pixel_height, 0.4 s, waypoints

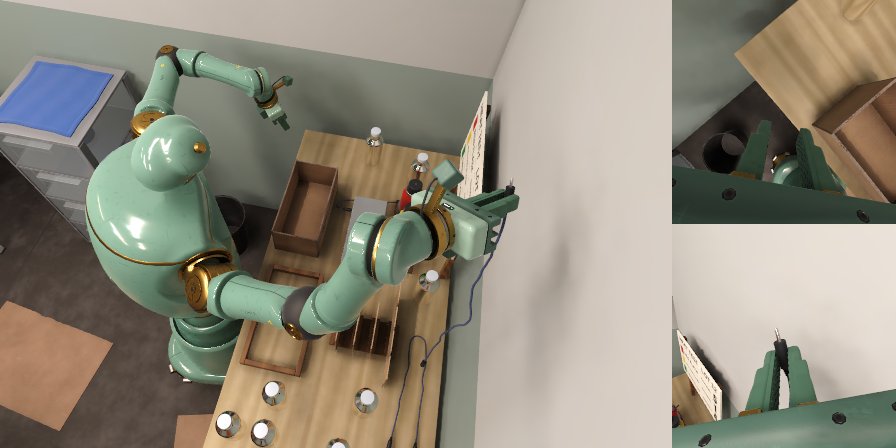R 241 518 339, 85 22 47, 52 -44 -73, 11. L -149 1139 1045, 30 94 13, 42 -1 -91, 28. Base. Camera 1355, 2 87 50, 100 -2 0

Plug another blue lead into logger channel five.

R503200837500500500489 L283122216
